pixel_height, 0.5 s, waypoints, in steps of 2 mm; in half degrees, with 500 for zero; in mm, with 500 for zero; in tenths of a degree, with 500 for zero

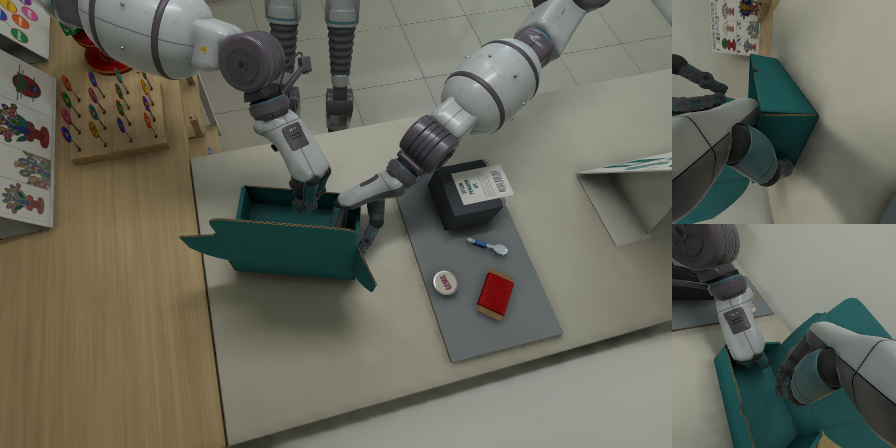R -37 673 353, -7 98 -19, 61 -11 -79, 0, tips 21 49 153, 30 67 155, 5 65 154. L 72 782 293, -4 68 -73, 100 0 -6, 5, tips 21 -47 153, 30 -72 155, 6 -73 154. Base. Camera 1633, 4 92 40, 100 -4 0

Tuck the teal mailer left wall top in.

R323210480498456507500t501506498i500496499m501498500 L355245425500500500495t500493498i500506498m500501499 B500500500
